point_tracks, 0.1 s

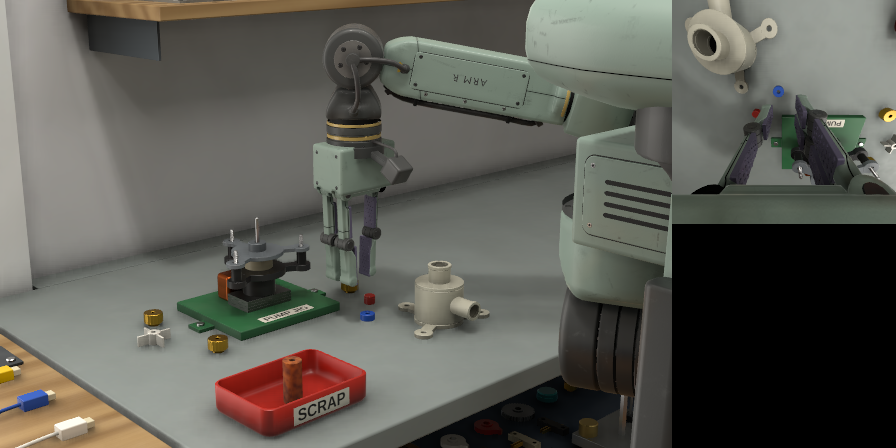R 22 47 1221, 1 96 27, -76 18 -63, 28. Camera 444, -1 -96 -27
0: (353.2, 163.9, 1.188)
1: (368.6, 258.3, 1.236)
2: (338.3, 266.8, 1.206)

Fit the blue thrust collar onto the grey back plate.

0: (363.5, 181.9, 1.191)
1: (378.9, 275.5, 1.239)
2: (348.9, 284.4, 1.208)
